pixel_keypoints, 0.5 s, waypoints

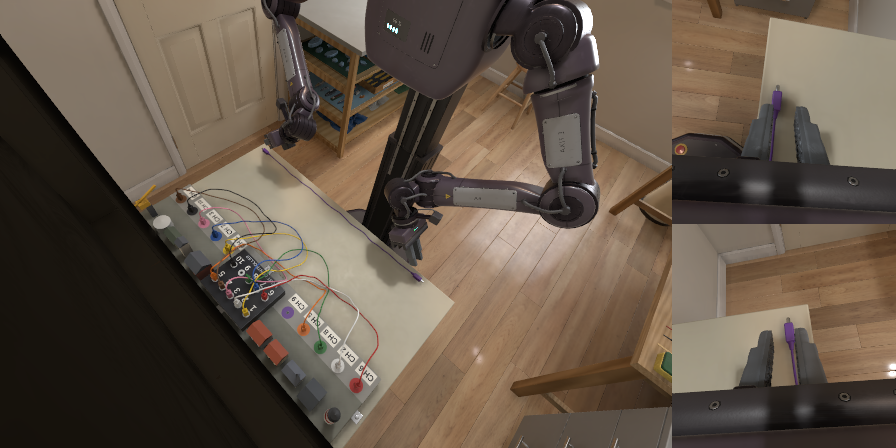R -223 -287 1087, -60 -3 80, 70 -50 51, 19. L 225 98 894, 31 84 45, -66 53 -53, 19. Base. Camera 1661, 10 -54 -84

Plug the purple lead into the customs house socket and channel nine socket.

R452385538431390532439383529 L560509547570565538578552534 B500500500
